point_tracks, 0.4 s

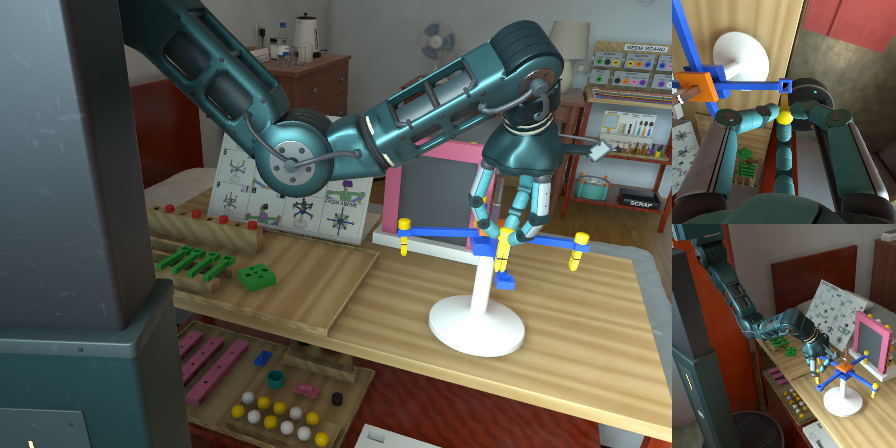R 233 8 701, -3 88 47, -61 36 -71, 15, tips 0 -15 151, 14 8 151, -13 7 151. Base. Camera 1340, 3 -91 -42
0: (523.6, 144.7, 0.644)
1: (510.4, 224.0, 0.713)
2: (500.9, 233.3, 0.689)
3: (0.000, -0.015, 0.151)
4: (0.014, 0.008, 0.151)
5: (-0.013, 0.007, 0.151)
base: (0.000, 0.000, 0.000)

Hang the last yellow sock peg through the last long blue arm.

0: (529.6, 145.6, 0.644)
1: (514.9, 226.9, 0.707)
2: (509.4, 232.5, 0.693)
3: (0.000, -0.003, 0.146)
4: (-0.002, -0.001, 0.142)
5: (0.003, -0.002, 0.142)
base: (0.000, 0.000, 0.001)
